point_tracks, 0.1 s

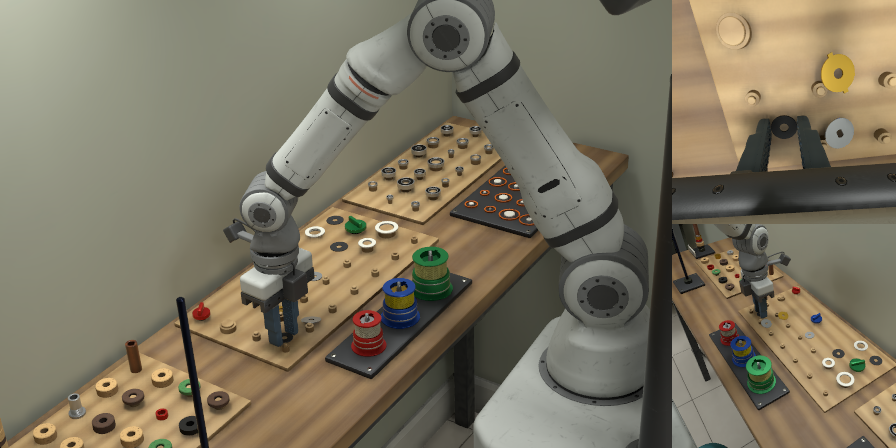R -79 161 1680, 6 86 50, 62 -43 65, 25. Camera 994, -7 -86 -50
0: (275.0, 263.0, 1.619)
1: (272.3, 338.0, 1.665)
2: (292.1, 323.2, 1.694)

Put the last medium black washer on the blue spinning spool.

0: (274.6, 259.5, 1.617)
1: (272.4, 334.3, 1.663)
2: (291.1, 320.5, 1.691)
